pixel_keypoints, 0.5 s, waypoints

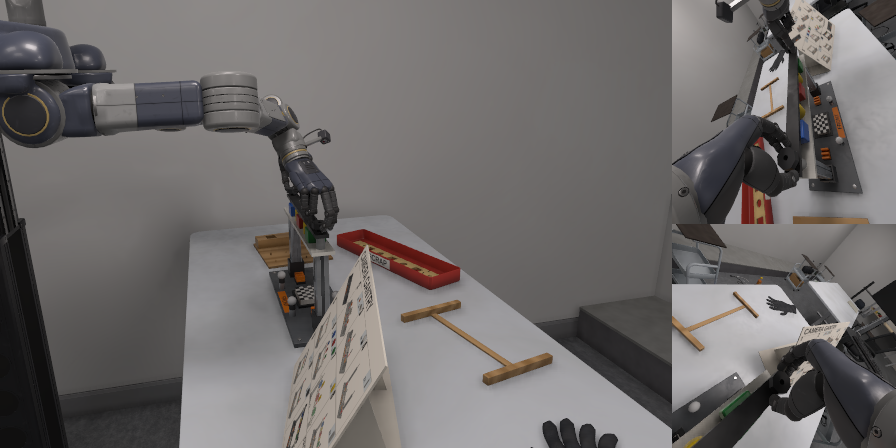R -36 -4 1125, 2 96 28, 62 20 -76, 36, tips 15 21 124, 24 72 125, 6 71 126, -10 43 56, -22 42 51. L -121 -100 1451, 1 96 29, -62 -22 76, 35, tips 16 -21 124, 24 -70 125, 5 -72 125, -10 -43 56, -22 -42 51. Base. Camera 1340, -2 -96 -29

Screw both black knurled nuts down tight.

R481414499468496484497496516t500497500i500505500m500506499r500498507l501498506 L454381499445444487468444511t500505500i500494500m501496500r500502506l500502507 B500500500
